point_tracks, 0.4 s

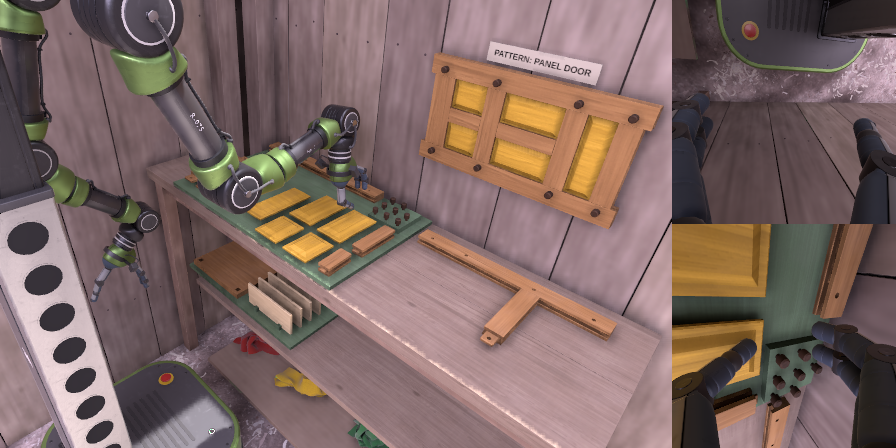R 54 -82 1316, 33 51 79, 43 -83 36, 50, tips 0 -34 145, 12 33 147, -12 33 146. L -640 193 1403, -17 89 43, -68 21 -71, 126, tips 0 75 145, 12 -74 147, -12 -74 147. Base. Camera 1574, 5 -84 -54
0: (340.7, 167.6, 1.221)
1: (349.2, 204.0, 1.303)
2: (359.7, 183.5, 1.329)
3: (0.000, -0.034, 0.145)
4: (0.012, 0.033, 0.147)
5: (-0.012, 0.033, 0.146)
10: (118.3, 253.4, 1.352)
11: (93.8, 296.1, 1.352)
12: (143.0, 280.9, 1.455)
13: (0.000, 0.075, 0.145)
14: (0.012, -0.074, 0.147)
15: (-0.012, -0.074, 0.147)
base: (0.000, 0.000, 0.000)

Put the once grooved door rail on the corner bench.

0: (310.4, 153.5, 1.275)
1: (311.3, 186.3, 1.370)
2: (331.3, 172.8, 1.379)
3: (0.000, -0.035, 0.145)
5: (-0.012, 0.035, 0.146)
